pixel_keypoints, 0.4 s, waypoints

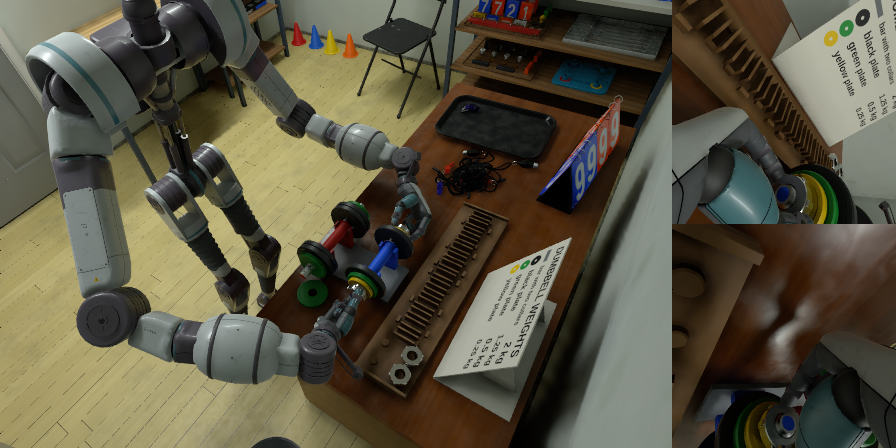R 48 196 1157, 55 -66 51, -42 31 85, 27, tips 13 25 152, 23 87 154, 9 56 79. L 197 21 1292, -56 67 -50, -74 -67 -7, 26, tips 32 -25 153, 22 -88 154, 9 -56 78. Base. Camera 1090, -9 -65 -75

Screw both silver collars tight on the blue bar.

R492660500521606503514609497t500499500i500501500m500500500 L584471499561503499570516498t501501500i500500500m500500500 B500500500
